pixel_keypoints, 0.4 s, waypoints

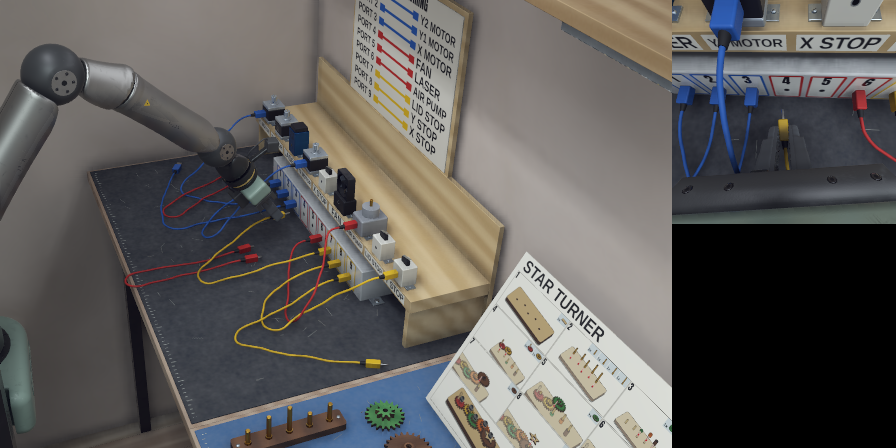R -129 -25 1843, 45 55 70, 51 48 -71, 11. Camera 1025, 4 -84 -54

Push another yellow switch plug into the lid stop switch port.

R412408475441458473444464477
